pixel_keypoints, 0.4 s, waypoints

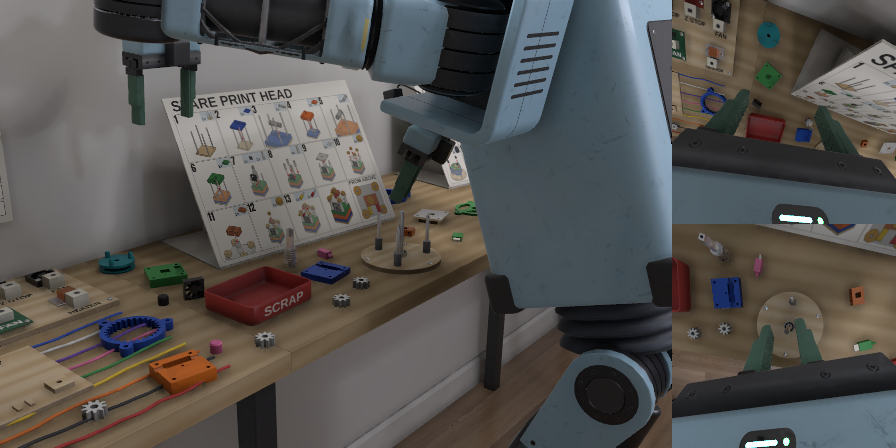R 107 -53 1190, -36 83 41, 36 -28 89, 29. L -266 -172 1108, -7 93 35, 62 -24 75, 83. Base. Camera 429, 0 -95 -30

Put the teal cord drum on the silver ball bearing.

R594356500559457500567446500 L303318529325420528277437534 B500500500
